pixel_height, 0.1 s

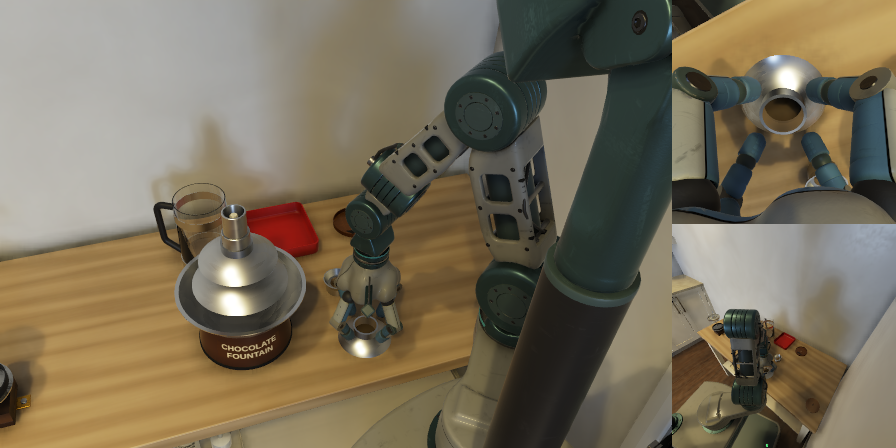R 75 870 749, 0 100 0, -65 0 76, 61, tips 0 -41 157, 40 0 157, 0 39 157, -40 0 157. Camera 914, 2 65 76, 100 -2 0

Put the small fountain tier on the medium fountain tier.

R365323037500500500497t500499500i501500500m500501500r500500501
